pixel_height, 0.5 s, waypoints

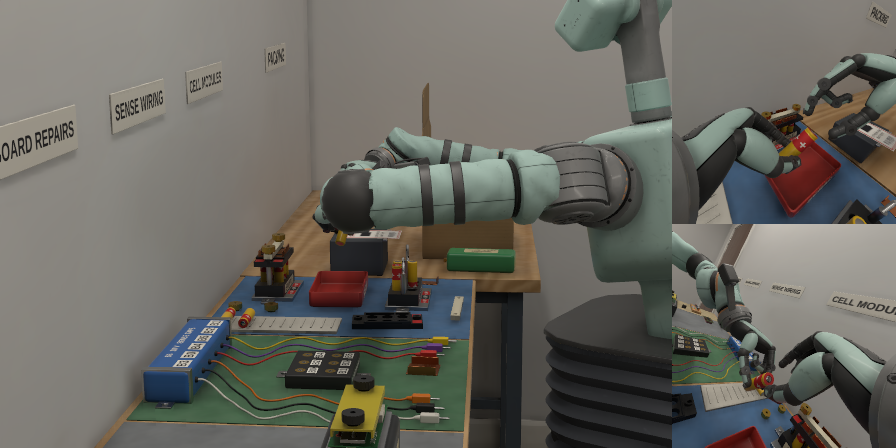R 19 398 2050, -24 76 -60, -72 -56 -42, 18, tips 12 18 105, 13 61 106, 5 36 62. L 3 441 2012, 29 64 71, 93 0 -38, 6, tips 13 -25 104, 13 -51 105, 6 -37 53. Base. Camera 588, 0 21 98, 100 2 0

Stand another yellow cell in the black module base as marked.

R347213173497502503493t500505500i500495500m500500500 L341230147500500500494t501488496i502511496m500500500 B500500500
